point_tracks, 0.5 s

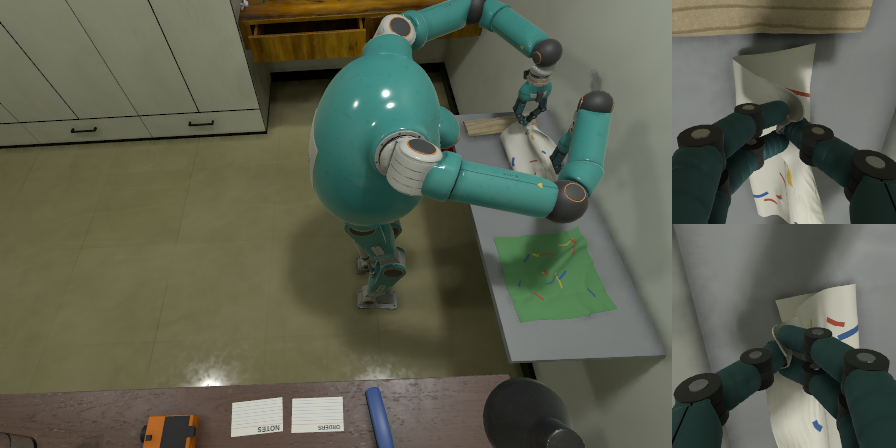R 669 -164 1115, 17 52 83, -99 11 13, 0, tips 0 -5 145, 12 4 147, -12 2 146. L 615 -341 1225, 17 53 83, 98 -11 -13, 0, tips 0 9 146, 12 -5 147, -12 -4 147. Base. Camera 1840, -5 -53 -85
0: (577.2, 138.3, 1.015)
1: (565.9, 166.8, 1.113)
2: (558.6, 167.7, 1.116)
3: (0.000, -0.005, 0.145)
4: (0.012, 0.004, 0.147)
5: (-0.012, 0.002, 0.146)
10: (535.0, 87.0, 1.126)
11: (528.4, 117.2, 1.224)
12: (521.9, 118.1, 1.227)
13: (0.000, 0.009, 0.146)
14: (0.012, -0.005, 0.147)
15: (-0.012, -0.004, 0.147)
base: (0.000, 0.000, 0.000)

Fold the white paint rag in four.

0: (579.4, 128.1, 0.973)
1: (569.8, 158.2, 1.071)
2: (562.2, 159.4, 1.074)
3: (0.000, 0.017, 0.133)
4: (0.012, -0.015, 0.137)
5: (-0.012, -0.014, 0.138)
10: (539.2, 74.4, 1.088)
11: (534.3, 106.1, 1.185)
12: (527.5, 107.4, 1.188)
13: (0.000, -0.015, 0.133)
14: (0.012, 0.014, 0.138)
15: (-0.012, 0.015, 0.137)
